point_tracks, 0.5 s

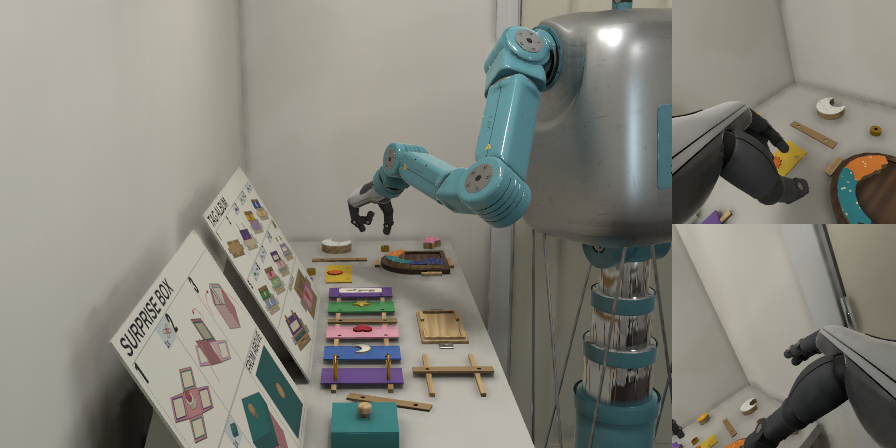R 398 -155 1986, -89 42 -19, -38 -44 81, 96, tips 15 -12 123, 21 106 124, 4 106 125. L 80 8 1855, 19 76 62, 91 10 -40, 24, tips 15 -19 125, 15 -74 125, 7 -43 74. Base. Camera 552, -2 -97 -24
0: (555.0, 133.5, 2.009)
1: (524.9, 164.5, 1.939)
2: (496.9, 145.4, 2.033)
3: (0.015, -0.012, 0.123)
4: (0.021, 0.106, 0.124)
5: (0.004, 0.106, 0.125)
10: (363.3, 181.7, 1.781)
11: (382.6, 227.8, 1.846)
12: (363.1, 225.6, 1.863)
13: (0.015, -0.019, 0.125)
14: (0.015, -0.074, 0.125)
15: (0.007, -0.043, 0.074)
base: (0.000, 0.000, 0.000)

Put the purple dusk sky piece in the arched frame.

0: (554.9, 133.4, 2.010)
1: (524.9, 164.3, 1.939)
2: (496.9, 145.3, 2.034)
10: (357.3, 181.7, 1.773)
11: (368.1, 228.6, 1.845)
12: (346.9, 228.4, 1.847)
14: (0.016, -0.074, 0.126)
15: (0.007, -0.043, 0.075)
